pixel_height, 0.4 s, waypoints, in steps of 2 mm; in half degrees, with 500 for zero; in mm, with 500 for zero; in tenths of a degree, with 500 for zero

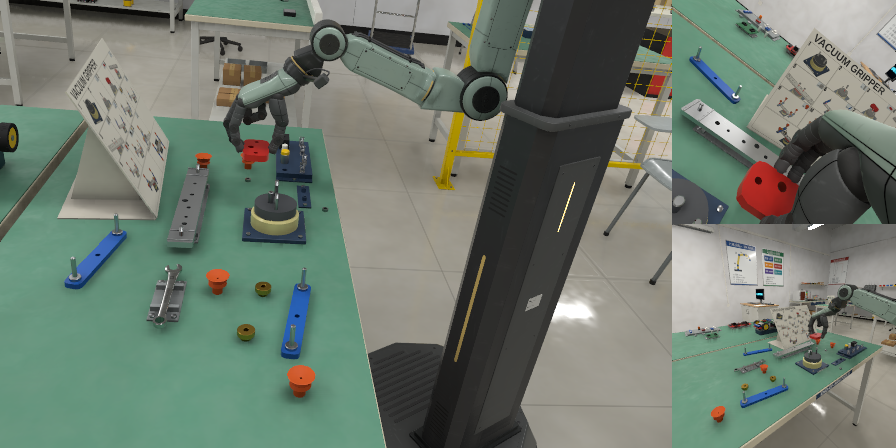R -116 481 1186, -4 100 -1, -100 -4 -9, 49, tips 19 21 149, 31 89 150, 8 89 150, -14 52 67. Base. Camera 1432, 6 48 87, 99 -11 0

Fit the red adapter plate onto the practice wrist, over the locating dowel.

R254143475500499500486t501519497i499490499m500491498r500500500 B446500499
